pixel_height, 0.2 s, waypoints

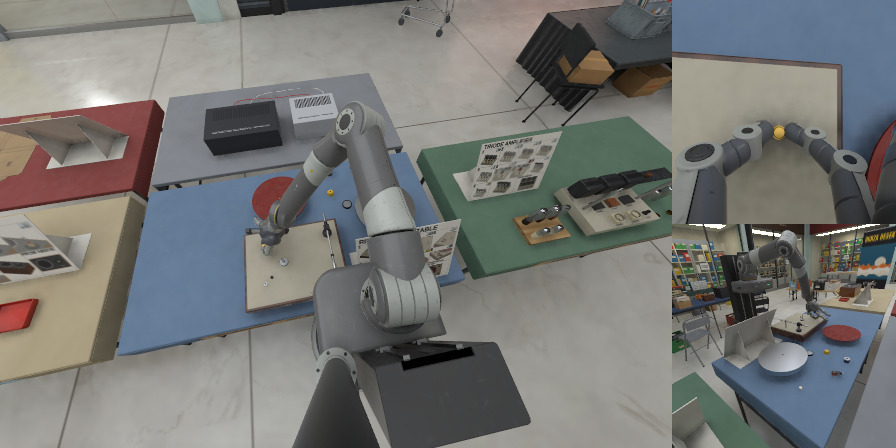R -321 930 375, -49 87 -5, -20 -5 98, 10, tips 0 -23 176, 30 120 162, 0 10 178, -30 124 157. Base. Head -10 63. Camera 1027, 0 89 45, 100 0 0

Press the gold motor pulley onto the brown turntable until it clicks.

R263242098501500500490t500521491i500497502m500469482r500494505 B500500500
